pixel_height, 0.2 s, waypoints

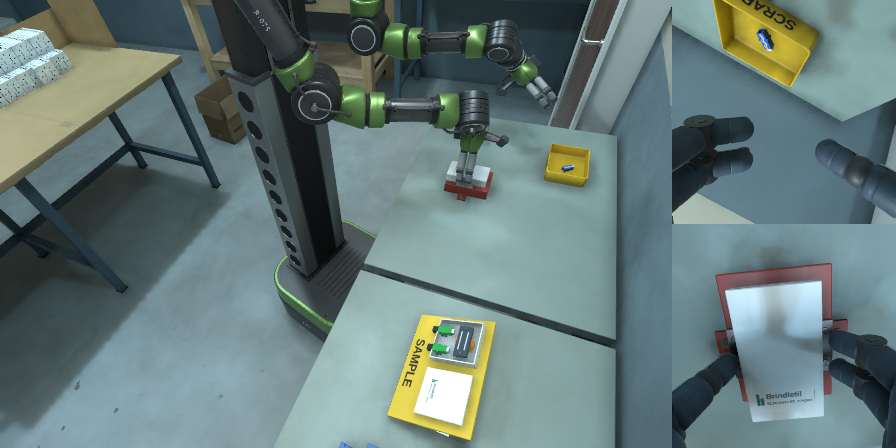R 282 726 812, 3 100 -3, -42 -2 -91, 65, tips 0 -42 145, 12 41 146, -12 41 146. L 519 633 951, 62 64 -45, 25 39 89, 40, tips 0 29 129, 12 -28 131, -12 -28 130. Base. Camera 781, -8 74 67, 99 11 0

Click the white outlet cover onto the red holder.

R467169059500500500510t500494500i500504500m500504500 L549103148500500500501t500500500i500500500m500500500 B500500500
